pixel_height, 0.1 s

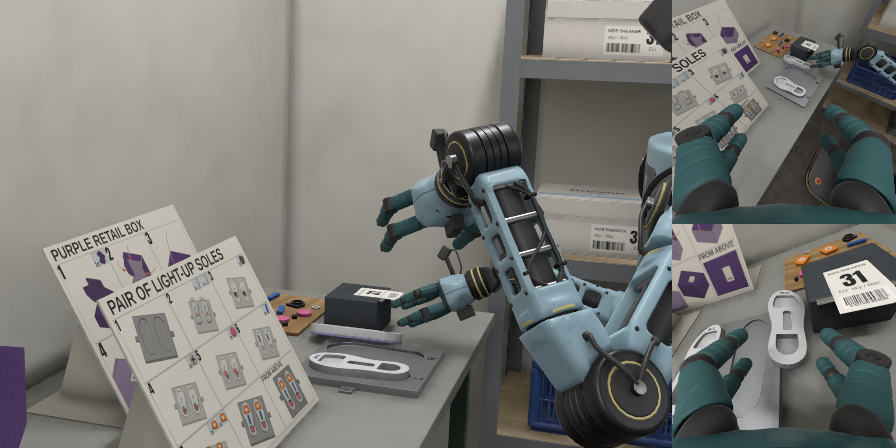R 149 523 1789, -88 45 13, 29 29 91, 74, tips 19 -45 131, 19 45 131, -19 46 131, -19 -46 131. L 123 258 1277, -22 57 79, 96 0 27, 85, tips 19 51 131, 19 -51 131, -19 -51 131, -19 51 131. Base. Camera 592, 1 19 98, 100 -3 0

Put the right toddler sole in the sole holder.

R400315063i500500500m500500500r500500500 L421230334500500500501t500500500i500500500m500500500r500500500 B500500500
